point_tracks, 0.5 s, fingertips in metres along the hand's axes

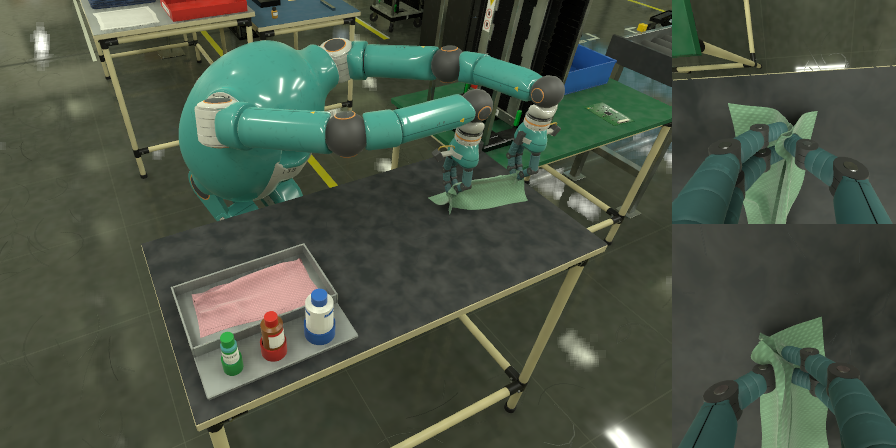R 300 -90 1233, -3 73 69, -36 -65 67, 0, tips 0 -5 145, 12 6 147, -12 12 144. L 479 -133 1278, -2 72 69, 35 65 -67, 0, tips 0 8 145, 12 -5 147, -12 -2 146. Base. Camera 798, 1 -76 -66
0: (463.7, 148.1, 1.151)
1: (455.7, 190.0, 1.226)
2: (451.6, 185.2, 1.240)
3 thumb: (0.000, -0.005, 0.145)
4 index: (0.012, 0.006, 0.147)
5 middle: (-0.012, 0.012, 0.144)
10: (531.5, 133.4, 1.195)
11: (520.0, 174.6, 1.271)
12: (515.4, 170.1, 1.284)
13 thumb: (0.000, 0.008, 0.145)
14 index: (0.012, -0.005, 0.147)
15 middle: (-0.012, -0.002, 0.146)
base: (0.000, 0.000, 0.000)

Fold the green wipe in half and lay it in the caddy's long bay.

0: (461.3, 127.7, 1.140)
1: (456.5, 173.6, 1.206)
2: (452.2, 169.7, 1.220)
3 thumb: (0.000, 0.011, 0.136)
4 index: (0.012, -0.010, 0.140)
5 middle: (-0.012, 0.011, 0.142)
10: (529.5, 113.2, 1.185)
11: (521.6, 158.3, 1.250)
12: (516.7, 154.7, 1.265)
13 thumb: (0.000, -0.006, 0.138)
14 index: (0.012, 0.007, 0.141)
15 middle: (-0.012, 0.009, 0.140)
